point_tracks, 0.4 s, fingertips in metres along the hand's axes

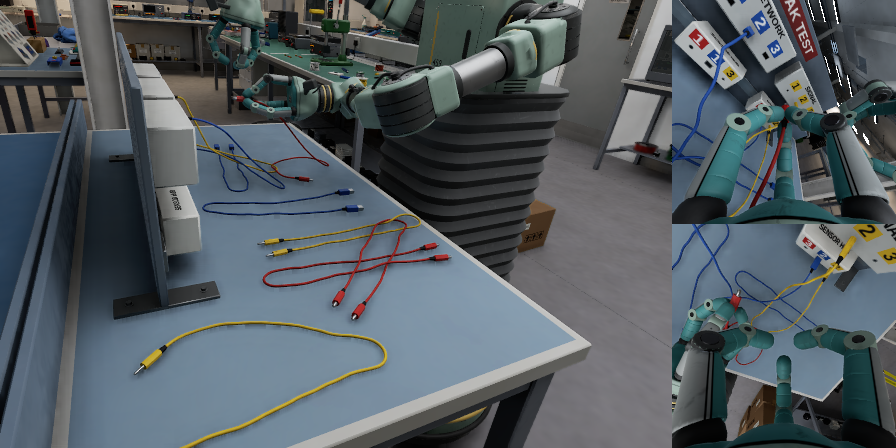R -227 -350 949, -26 89 38, -44 -46 77, 26, tips 0 -21 132, 18 10 132, -19 11 133. L -187 -268 918, -95 10 -29, 5 -88 -46, 6, tips 0 10 146, 8 -4 145, -13 -6 145. Base. Camera 384, 8 -89 -46
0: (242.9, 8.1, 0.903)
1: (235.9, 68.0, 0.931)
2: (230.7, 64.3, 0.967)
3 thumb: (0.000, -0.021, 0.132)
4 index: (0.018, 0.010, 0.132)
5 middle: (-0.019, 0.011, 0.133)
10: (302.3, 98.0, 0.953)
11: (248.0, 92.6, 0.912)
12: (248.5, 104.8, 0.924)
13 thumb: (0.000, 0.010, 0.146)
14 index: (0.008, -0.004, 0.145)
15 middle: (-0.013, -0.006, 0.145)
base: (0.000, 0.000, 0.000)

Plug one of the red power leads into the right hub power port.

0: (243.1, 7.9, 0.900)
1: (236.0, 68.0, 0.929)
2: (230.8, 64.3, 0.964)
5 middle: (-0.019, 0.010, 0.132)
10: (302.9, 98.2, 0.951)
11: (248.5, 94.2, 0.911)
12: (248.9, 103.7, 0.920)
13 thumb: (0.001, 0.001, 0.141)
14 index: (-0.002, 0.004, 0.139)
15 middle: (-0.008, -0.002, 0.143)
base: (-0.001, -0.040, 0.000)
